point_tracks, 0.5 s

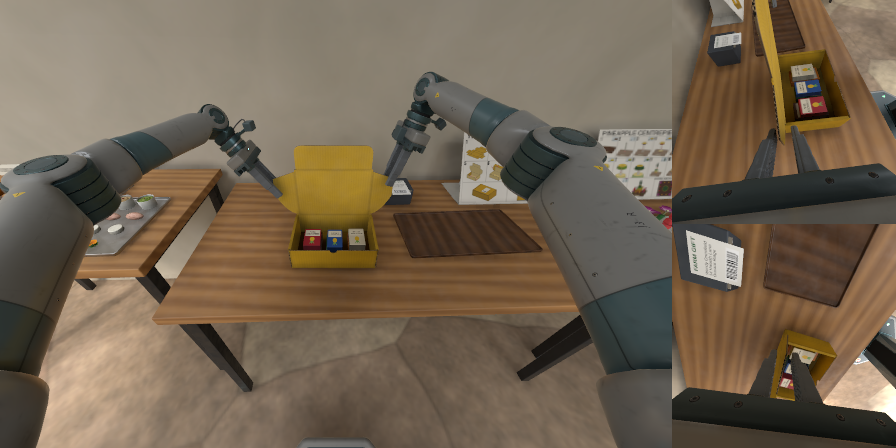R 168 -142 720, -30 78 55, 17 62 -77, 26. L -188 -109 736, 57 63 52, 2 62 -78, 26. Base. Head 0 39. Camera 564, 0 -77 -64
0: (405.1, 142.3, 0.653)
1: (384.8, 175.4, 0.737)
2: (389.9, 182.1, 0.702)
10: (249.6, 161.6, 0.673)
11: (276.4, 193.6, 0.718)
12: (279.0, 186.4, 0.754)
base: (0.000, 0.000, 0.000)
head: (-0.001, 0.685)

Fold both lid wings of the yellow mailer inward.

0: (404.4, 144.2, 0.657)
1: (385.0, 177.9, 0.735)
2: (388.4, 182.6, 0.711)
10: (249.7, 161.9, 0.674)
11: (276.9, 192.8, 0.724)
12: (278.6, 187.8, 0.749)
head: (-0.002, 0.686)
